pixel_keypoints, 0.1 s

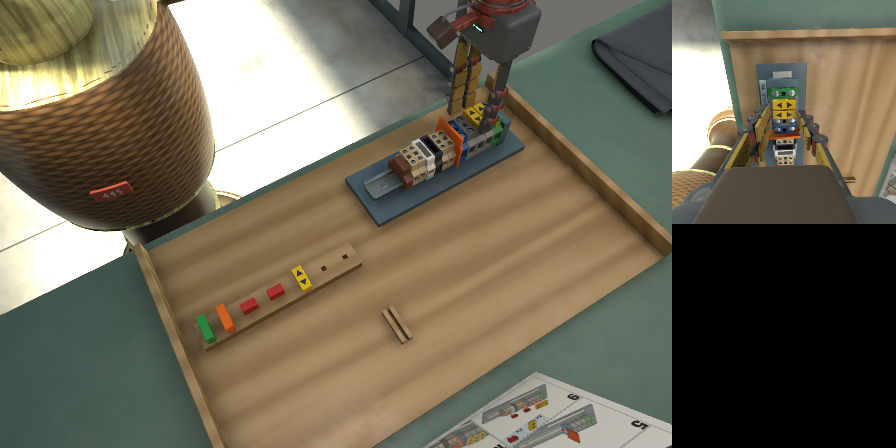R 203 -168 704, 8 52 85, 51 71 -48, 43. Camera 644, -5 -50 -87

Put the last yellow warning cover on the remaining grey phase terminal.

R652226499622309501651349498
